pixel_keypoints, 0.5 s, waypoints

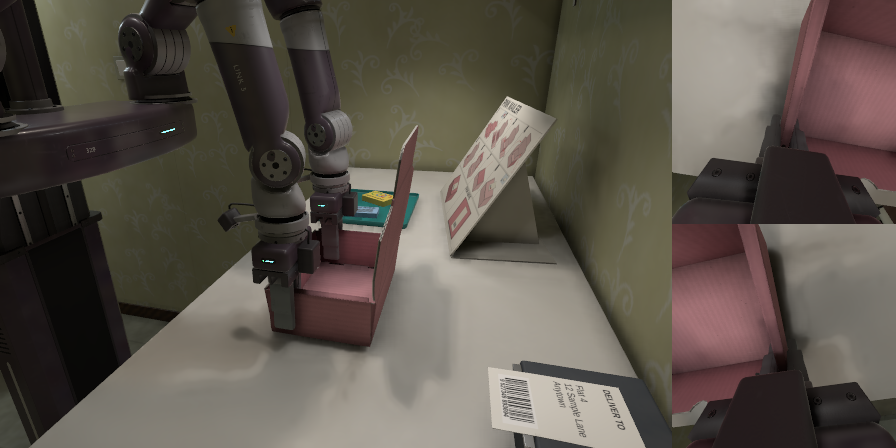R -68 129 585, 1 94 35, -27 34 -90, 13. L -5 49 781, 3 92 39, -27 39 -88, 13. Base. Camera 365, -3 -93 -37

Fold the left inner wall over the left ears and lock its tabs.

R448491482460597502443629457 L494447497495541507498534492 B500500500
